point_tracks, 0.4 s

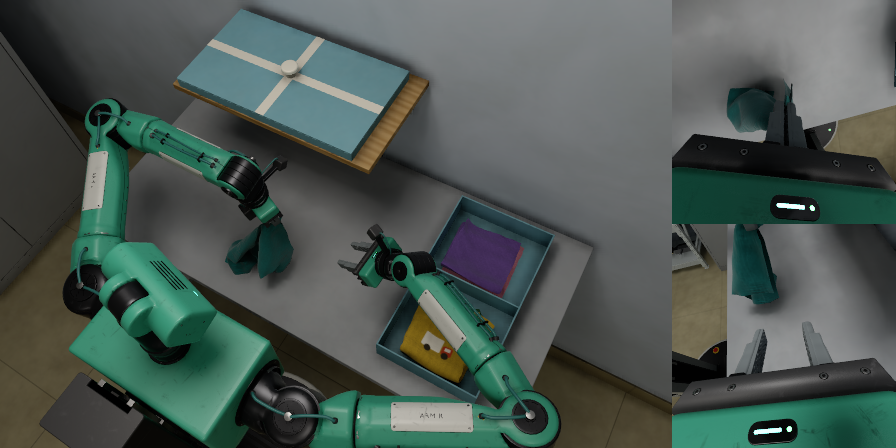R 33 73 1397, -61 -10 78, 57 -74 35, 45. L -148 -11 1429, 25 41 87, 55 68 -48, 2. Base. Camera 1452, -8 -50 -86
0: (383.9, 261.9, 1.303)
1: (341.4, 264.9, 1.386)
2: (356.8, 243.9, 1.408)
10: (254.6, 195.5, 1.325)
11: (275.6, 221.4, 1.424)
12: (271.0, 215.2, 1.435)
base: (0.000, 0.000, 0.000)

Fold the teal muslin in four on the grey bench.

0: (387.8, 261.7, 1.282)
1: (341.8, 263.1, 1.359)
2: (358.3, 241.0, 1.384)
10: (249.9, 184.2, 1.279)
11: (272.2, 213.2, 1.376)
12: (269.0, 207.0, 1.387)
